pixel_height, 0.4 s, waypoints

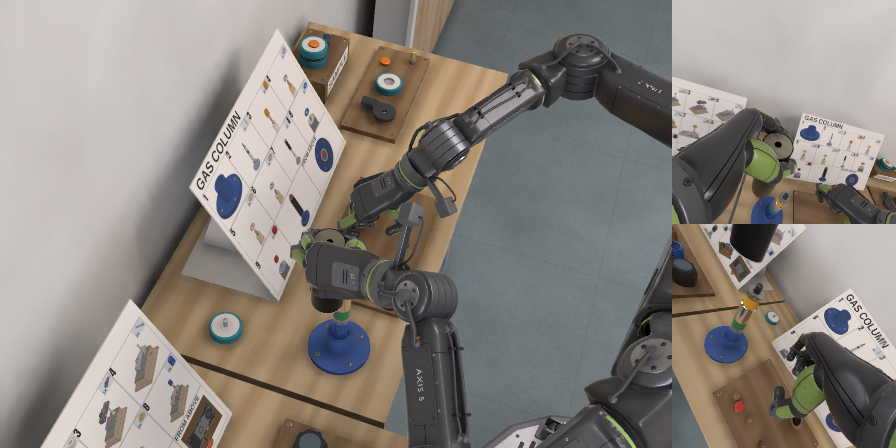R 111 1259 974, 0 100 1, -98 0 -18, 27, tips 17 17 107, 16 76 108, 7 43 74, -10 40 66, -22 39 60. L 31 1062 814, -7 58 81, 100 4 6, 23, tips 15 -26 124, 23 -61 124, 6 -68 125, -10 -44 56, -22 -42 51. Base. Camera 1427, 3 78 62, 100 -4 0

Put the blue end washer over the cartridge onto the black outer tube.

R386218121499483499500t500500501i501500501m500500499r500500500l500500500 L348202378496502502485t499476493i499506498m499516492r500501500l500500500 B500500500
